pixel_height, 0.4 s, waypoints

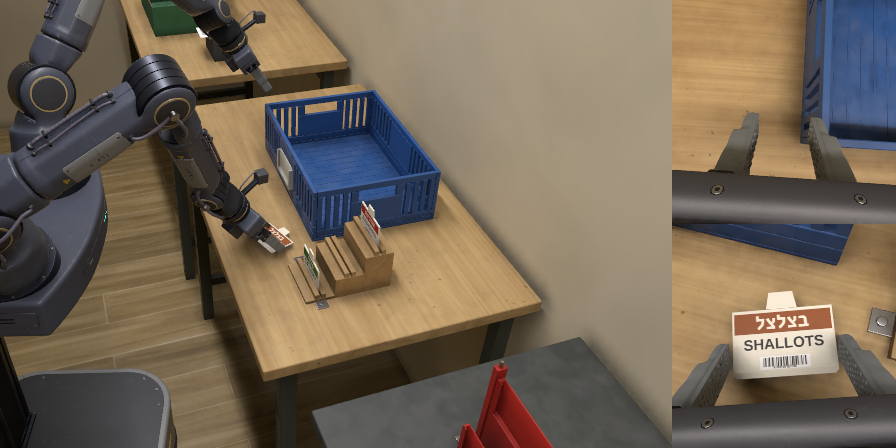R -109 999 1216, 44 82 37, 65 0 -76, 89. L -143 851 1646, 52 84 15, 32 -2 -95, 41. Base. Camera 1024, 3 62 78, 100 -5 0

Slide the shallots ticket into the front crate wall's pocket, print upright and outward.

R264217065502497481498 L261078203483498505548 B501500500
